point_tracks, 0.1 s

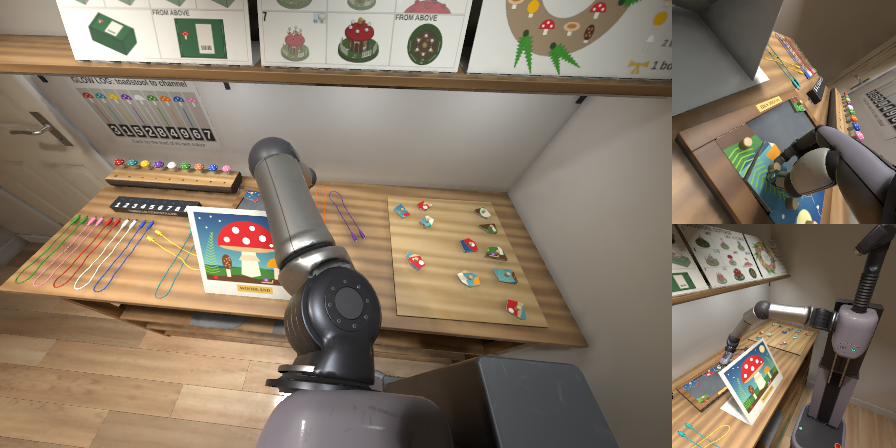R -193 -33 841, 0 62 79, -100 -7 5, 1, tips 12 29 104, 13 49 105, 6 37 55, -8 36 48. Base. Head -85 52. Camera 682, 0 -61 -79
0: (276.9, 190.8, 0.746)
1: (286.2, 214.3, 0.840)
2: (280.7, 213.9, 0.841)
3: (0.012, 0.029, 0.104)
4: (0.013, 0.049, 0.105)
5: (0.006, 0.037, 0.055)
6: (-0.008, 0.036, 0.048)
base: (0.000, 0.000, 0.000)
head: (-1.484, 0.909)

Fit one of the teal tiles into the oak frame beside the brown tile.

0: (277.6, 191.6, 0.746)
1: (286.6, 215.0, 0.841)
2: (281.3, 214.6, 0.842)
3: (0.013, 0.034, 0.103)
4: (0.014, 0.043, 0.104)
5: (0.005, 0.037, 0.055)
